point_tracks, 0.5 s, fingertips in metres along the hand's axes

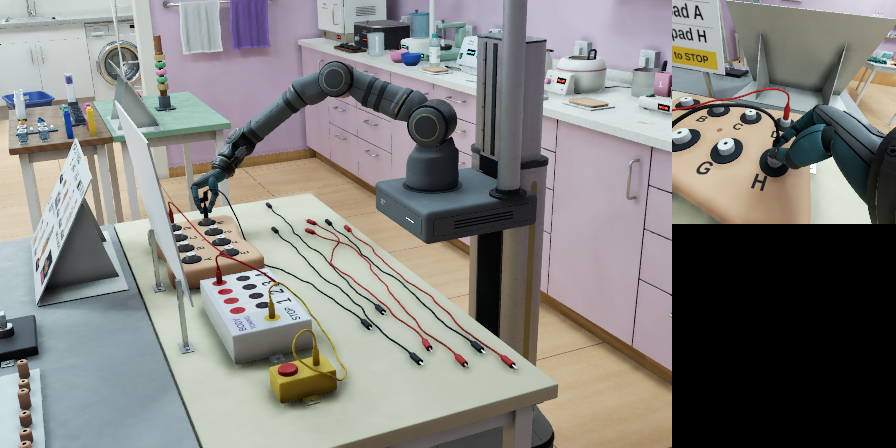R -329 -37 1944, 13 94 -32, -98 6 -20, 0, tips 15 32 104, 13 49 106, 6 37 53. Base. Camera 1456, -4 -94 -34
0: (201.5, 165.0, 1.982)
1: (208.9, 208.2, 1.946)
2: (200.9, 208.6, 1.942)
3 thumb: (0.015, 0.032, 0.104)
4 index: (0.013, 0.049, 0.106)
5 middle: (0.006, 0.037, 0.053)
base: (0.000, 0.000, 0.000)

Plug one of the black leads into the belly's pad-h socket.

0: (201.4, 159.5, 1.977)
1: (209.8, 202.8, 1.942)
2: (200.2, 203.4, 1.938)
3 thumb: (0.015, 0.028, 0.104)
4 index: (0.013, 0.053, 0.105)
5 middle: (0.006, 0.037, 0.054)
